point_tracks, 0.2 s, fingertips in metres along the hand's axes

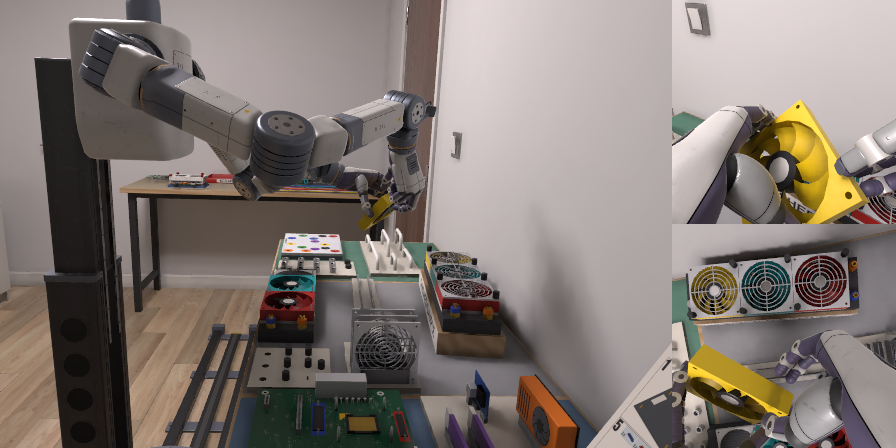R 133 -67 1166, -39 46 80, 60 78 -16, 41, tips 15 18 124, 24 75 126, 6 74 126, -10 41 63, -22 39 58. L 126 -49 1241, 61 77 -16, -66 38 -65, 96, tips 16 18 120, 21 -113 119, 4 -112 122, -13 -112 119, -28 -107 101. Base. Camera 1299, 3 -97 -22
0: (419.2, 165.6, 1.070)
1: (384.0, 184.0, 1.171)
2: (400.3, 204.3, 1.161)
3 thumb: (0.015, 0.018, 0.124)
4 index: (0.024, 0.075, 0.126)
5 middle: (0.006, 0.074, 0.126)
6 ring: (-0.010, 0.041, 0.063)
7 little: (-0.022, 0.039, 0.058)
10: (356.0, 166.8, 1.261)
11: (371.7, 211.9, 1.203)
12: (399.4, 195.3, 1.279)
13 thumb: (0.016, 0.018, 0.120)
14 index: (0.021, -0.113, 0.119)
15 middle: (0.004, -0.112, 0.122)
16 ring: (-0.013, -0.112, 0.119)
17 little: (-0.028, -0.107, 0.101)
base: (0.000, 0.000, 0.000)

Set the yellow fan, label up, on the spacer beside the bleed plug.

0: (424.9, 159.9, 1.039)
1: (389.8, 181.1, 1.140)
2: (406.1, 201.5, 1.127)
3 thumb: (0.015, 0.019, 0.124)
4 index: (0.024, 0.075, 0.125)
5 middle: (0.007, 0.074, 0.126)
6 ring: (-0.010, 0.041, 0.065)
7 little: (-0.021, 0.039, 0.059)
10: (349.4, 169.0, 1.271)
11: (360.3, 215.9, 1.219)
12: (391.1, 199.5, 1.288)
13 thumb: (0.013, 0.003, 0.124)
14 index: (0.021, -0.105, 0.122)
15 middle: (0.004, -0.103, 0.124)
16 ring: (-0.012, -0.105, 0.121)
